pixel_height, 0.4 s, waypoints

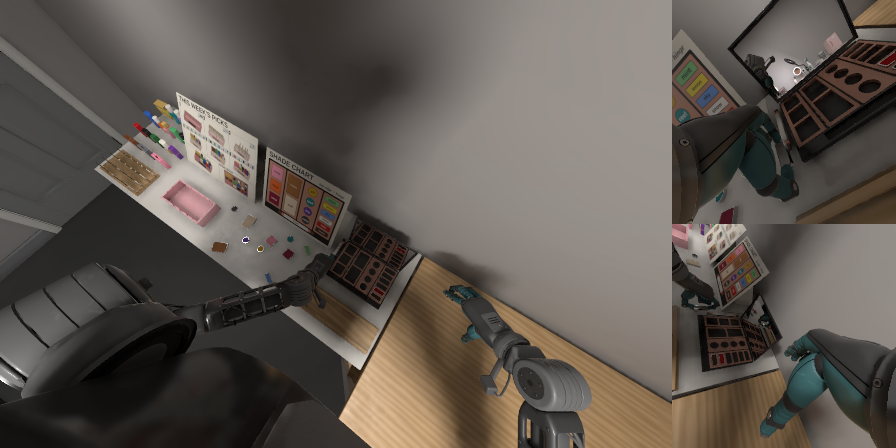R 317 633 -10, -1 100 1, -18 -1 98, 96, tips 15 -12 123, 21 106 124, 4 106 125, -13 107 122. L -48 870 153, -5 100 8, -54 4 -84, 23, tips 17 -20 106, 17 -73 107, 6 -44 65, -10 -42 57. Base. Head 35 69. Camera 897, 0 93 36, 100 0 0

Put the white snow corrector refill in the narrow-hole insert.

R456314263500500500500t500500500i500500500r500500500 L346272037506571508486t500493498i501507498m500499498r500500499 B500500500
